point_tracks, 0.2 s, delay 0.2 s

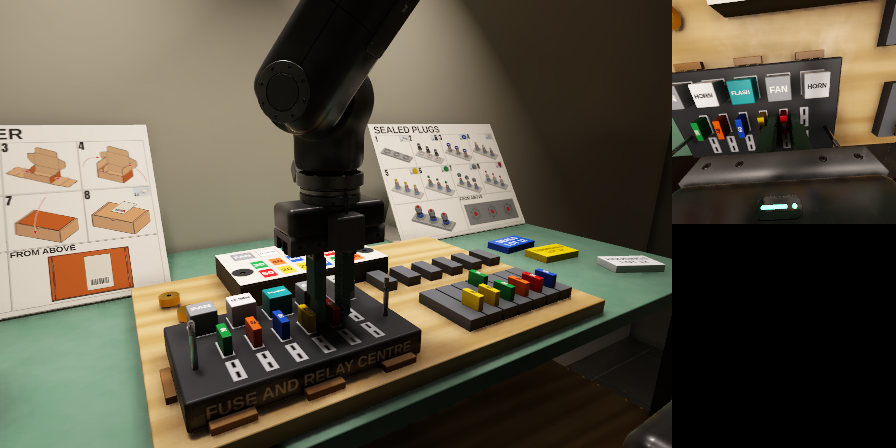R -6 92 449, 0 97 25, 87 -12 47, 20. Camera 270, 0 -97 -25
0: (329.1, 200.5, 0.419)
1: (313.8, 309.1, 0.439)
2: (344.8, 301.3, 0.458)

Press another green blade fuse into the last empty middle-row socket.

0: (358.9, 171.8, 0.432)
1: (342.6, 278.6, 0.452)
2: (371.5, 272.3, 0.471)
